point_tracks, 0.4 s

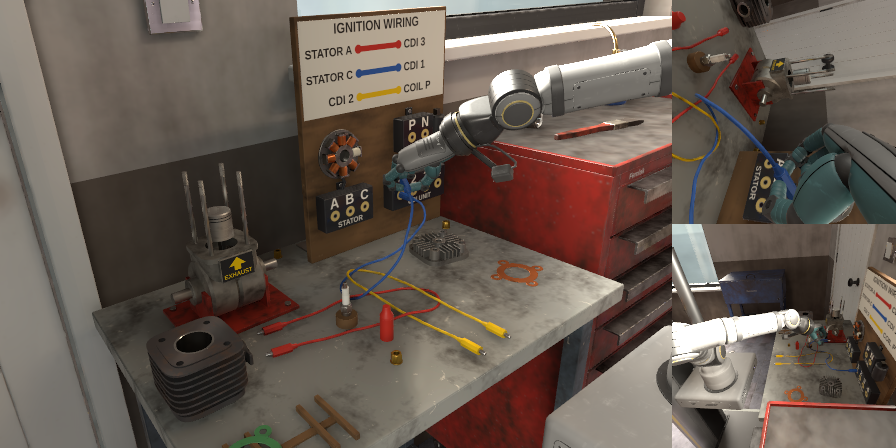R 108 -54 849, -16 55 82, -98 -1 -19, 1, tips 15 29 90, 16 48 91, 6 37 52. Base. Camera 440, -5 -92 -39
0: (425.5, 137.3, 0.751)
1: (409.2, 189.2, 0.851)
2: (396.7, 188.9, 0.847)
3: (0.015, 0.029, 0.090)
4: (0.016, 0.048, 0.091)
5: (0.006, 0.037, 0.052)
base: (0.000, 0.000, 0.000)

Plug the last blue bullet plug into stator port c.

0: (399.8, 155.1, 0.848)
1: (382.9, 209.7, 0.932)
2: (374.8, 212.9, 0.920)
3: (0.017, 0.042, 0.083)
4: (0.018, 0.036, 0.082)
